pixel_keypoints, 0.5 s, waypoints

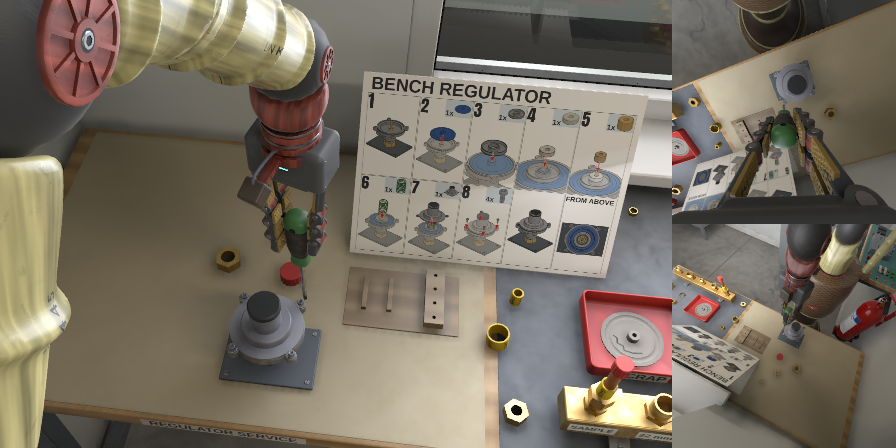R -47 14 864, -1 61 79, -91 -32 24, 30. Camera 950, 1 -61 -79

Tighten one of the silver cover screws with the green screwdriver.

R459417505475498522451526487
